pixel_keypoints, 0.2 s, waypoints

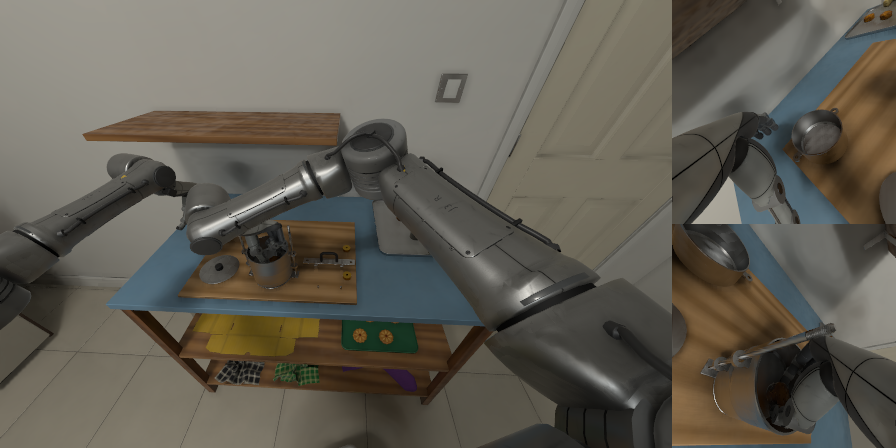R -169 97 624, 29 88 36, 41 -46 79, 18, tips 14 24 133, 17 70 135, 7 47 72, -11 44 64. L -433 -28 742, 0 78 62, -36 58 -73, 104, tips 7 31 120, 25 -133 121, 7 -134 121, -11 -134 117. Base. Head -14 38. Camera 552, 0 -79 -62

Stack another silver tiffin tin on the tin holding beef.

R421493499436554509441546490t500502500i500498500m500500500r500500500 L355438500t500500500i500500500m500500500r500500500 B500500500
